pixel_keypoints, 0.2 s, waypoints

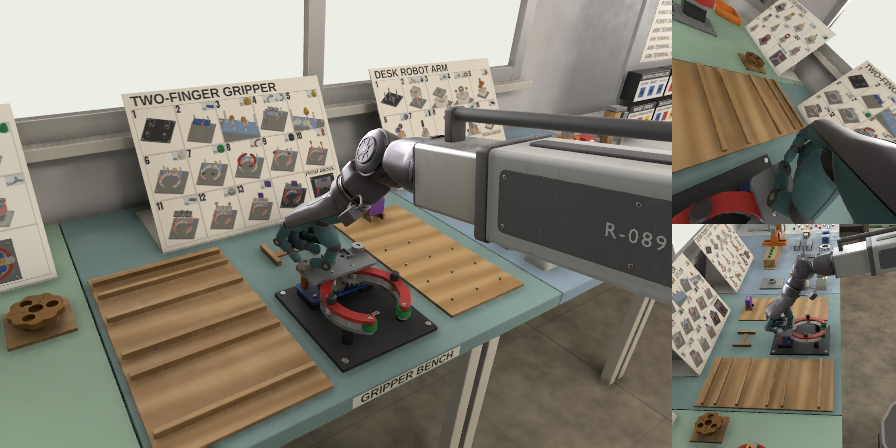R -47 67 809, -5 88 48, -91 -24 34, 2, tips 18 33 104, 19 64 104, 6 35 85, -8 31 76, -18 32 68. Base. Camera 510, 5 -88 -48

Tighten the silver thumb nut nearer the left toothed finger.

R471460499474563500466558500t500504498i500497499m500499498r500499497l501500500 B500500500
